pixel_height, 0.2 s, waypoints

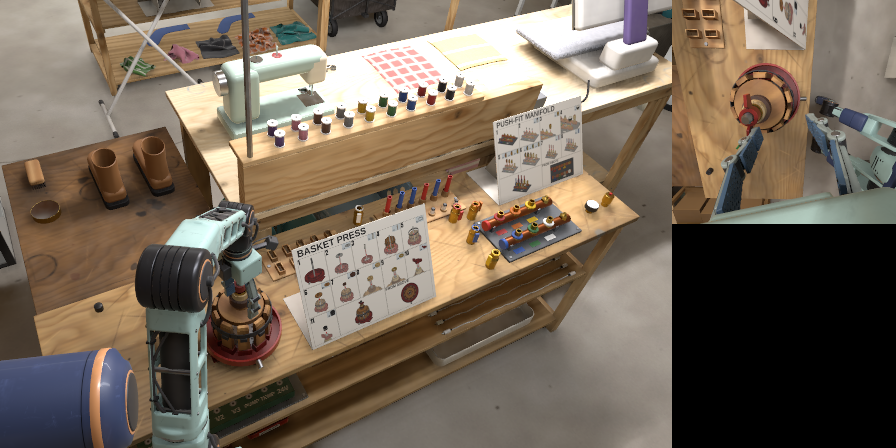R -135 1119 798, 0 100 0, 71 0 -71, 76. Base. Camera 1378, 6 72 69, 100 -8 0

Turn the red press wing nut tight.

R237288258500498500501 B500500500
